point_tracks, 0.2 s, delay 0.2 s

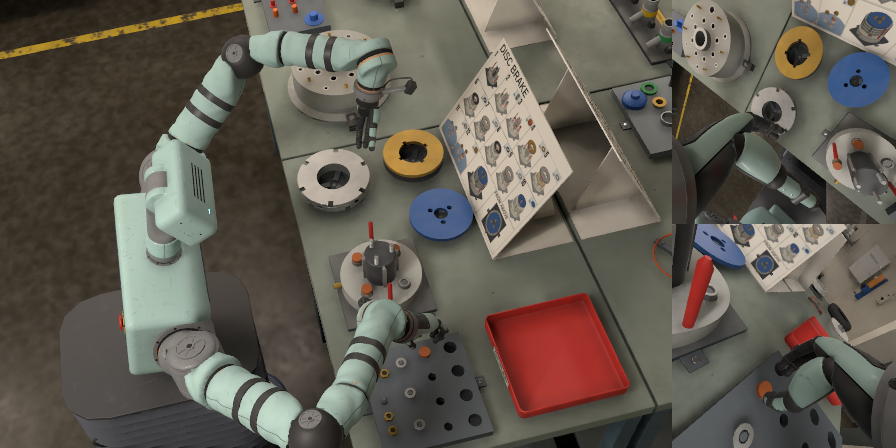R 180 239 1796, 7 59 80, 91 -36 19, 34, tips 12 16 104, 17 63 105, 3 63 105. L 67 -167 1855, -5 99 14, 14 14 -98, 81, tips 13 10 103, 18 -89 104, 3 -90 105. Base. Camera 2545, -7 -59 -80
0: (422.9, 309.3, 1.700)
1: (410.7, 344.3, 1.791)
2: (434.1, 334.1, 1.801)
3: (0.012, 0.016, 0.104)
4: (0.017, 0.063, 0.105)
5: (0.003, 0.063, 0.105)
10: (369.7, 87.0, 1.838)
11: (370.9, 145.5, 1.805)
12: (362.3, 142.9, 1.904)
13: (0.013, 0.010, 0.103)
14: (0.018, -0.089, 0.104)
15: (0.003, -0.090, 0.105)
base: (0.000, 0.000, 0.000)

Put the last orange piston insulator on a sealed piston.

0: (424.4, 314.9, 1.707)
1: (411.9, 349.2, 1.799)
2: (435.5, 339.3, 1.808)
3: (0.013, 0.016, 0.104)
10: (369.7, 87.0, 1.838)
11: (370.8, 145.5, 1.806)
12: (362.3, 142.9, 1.904)
13: (0.013, 0.011, 0.103)
